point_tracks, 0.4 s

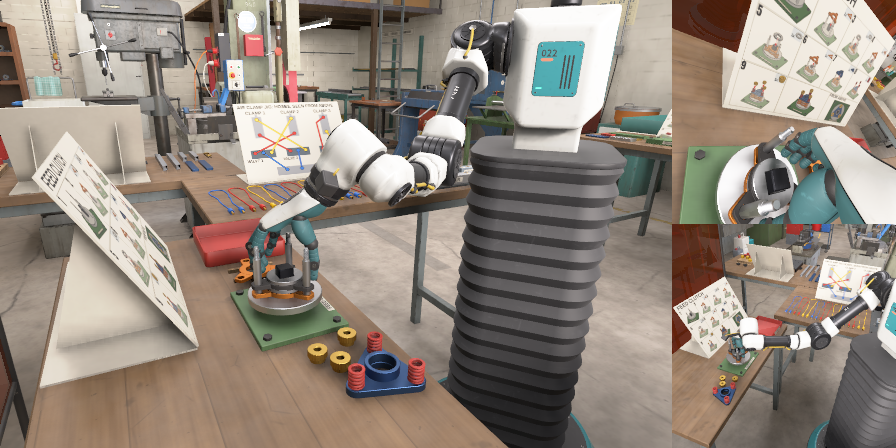R -82 75 709, -1 95 33, -98 -7 17, 75, tips 14 2 125, 21 92 126, 4 91 126, -12 92 122, -27 90 109. Base. Camera 373, 1 -95 -33
0: (281.9, 197.6, 0.669)
1: (312.9, 271.8, 0.701)
2: (256.3, 266.9, 0.716)
3: (0.014, 0.002, 0.125)
4: (0.021, 0.092, 0.126)
5: (0.004, 0.091, 0.126)
6: (-0.012, 0.092, 0.122)
7: (-0.027, 0.090, 0.109)
base: (0.000, 0.000, 0.000)

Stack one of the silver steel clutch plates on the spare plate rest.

0: (281.8, 197.9, 0.669)
1: (307.3, 271.6, 0.702)
2: (261.3, 267.6, 0.715)
3: (0.015, 0.013, 0.124)
4: (0.021, 0.081, 0.126)
5: (0.004, 0.079, 0.126)
6: (-0.012, 0.081, 0.122)
7: (-0.028, 0.079, 0.109)
